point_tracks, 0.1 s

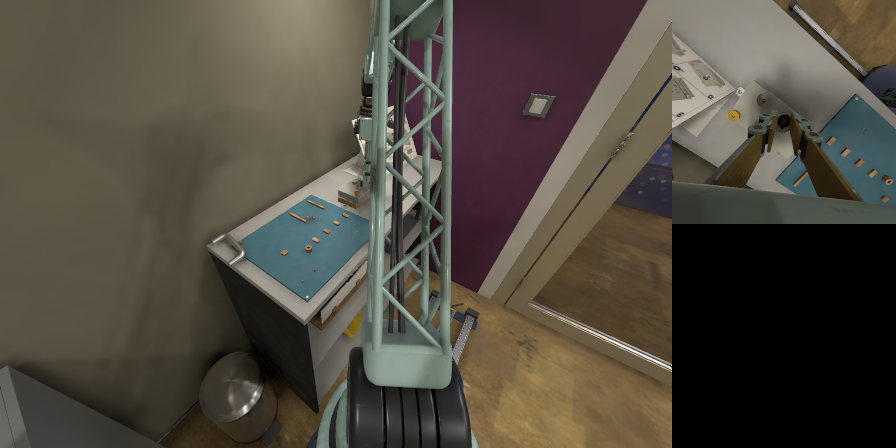R 128 -204 1048, 0 77 63, -12 63 -77, 25. Head -53 39. Camera 618, 0 -77 -63
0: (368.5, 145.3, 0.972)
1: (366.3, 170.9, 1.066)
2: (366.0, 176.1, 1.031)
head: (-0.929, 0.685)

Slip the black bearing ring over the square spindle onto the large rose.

0: (365.4, 145.2, 0.974)
1: (363.5, 171.1, 1.065)
2: (363.2, 175.6, 1.035)
head: (-0.928, 0.683)
